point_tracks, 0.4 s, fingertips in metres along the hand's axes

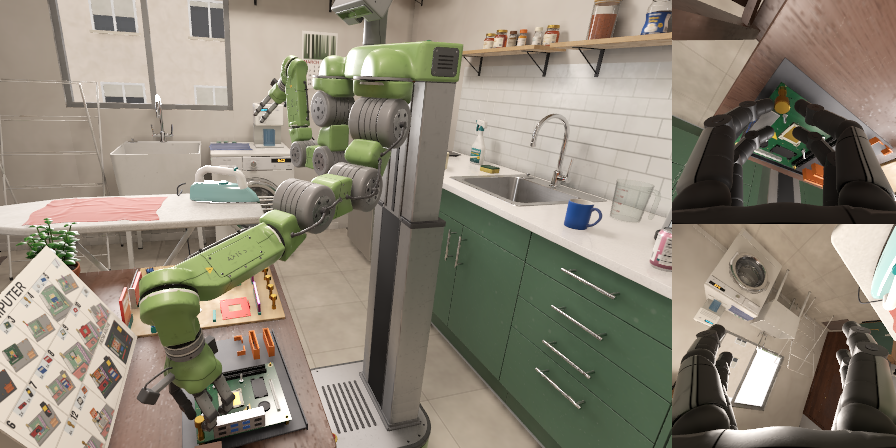R -267 -476 1660, -47 34 81, -56 59 -58, 126, tips 18 -74 147, 18 74 147, -18 74 147, -18 -74 147. L -228 328 707, 6 88 48, -83 -22 51, 22, tips 18 19 147, 18 -19 147, -18 -19 146, -18 19 146. Base. Camera 1381, 4 -94 -34
0: (280.8, 90.0, 1.562)
1: (281.6, 100.4, 1.702)
2: (258.5, 115.5, 1.618)
3 thumb: (0.018, -0.074, 0.147)
4 index: (0.018, 0.074, 0.147)
5 middle: (-0.018, 0.074, 0.147)
6 ring: (-0.018, -0.074, 0.147)
10: (189.6, 360.6, 0.650)
11: (197.5, 403.7, 0.718)
12: (213.5, 414.8, 0.696)
13 thumb: (0.018, 0.019, 0.147)
14 index: (0.018, -0.019, 0.147)
15 middle: (-0.018, -0.019, 0.146)
16 ring: (-0.018, 0.019, 0.146)
base: (0.000, 0.000, 0.000)

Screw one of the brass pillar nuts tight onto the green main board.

0: (280.8, 90.0, 1.563)
1: (281.7, 100.4, 1.702)
2: (258.5, 115.6, 1.618)
10: (191.0, 360.8, 0.649)
11: (189.5, 406.7, 0.710)
12: (213.3, 408.7, 0.708)
14 index: (0.018, -0.020, 0.146)
15 middle: (-0.018, -0.019, 0.147)
16 ring: (-0.018, 0.019, 0.147)
